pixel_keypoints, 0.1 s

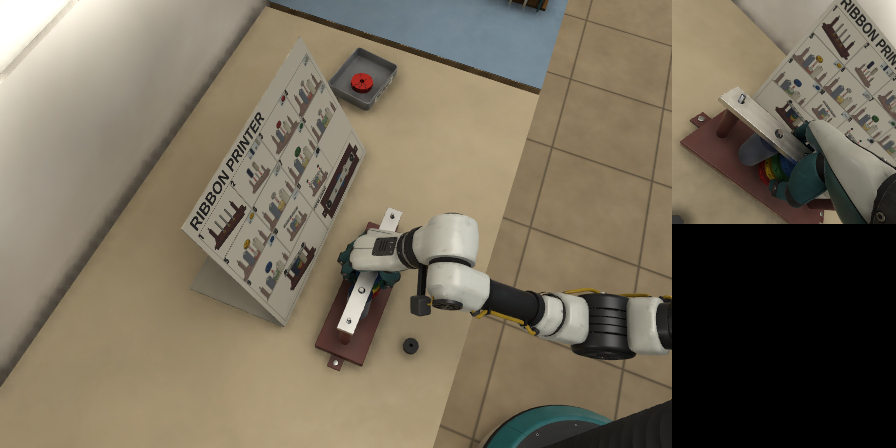R 56 99 995, -4 46 89, -96 -28 10, 42, tips 14 18 124, 20 75 126, 3 75 125, -12 69 121, -27 71 109. Base. Camera 977, 5 -48 -88

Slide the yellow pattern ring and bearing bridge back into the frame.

R537540501543588501518576500t502528492i500483497m501491498r499500500l500500500 B500500500
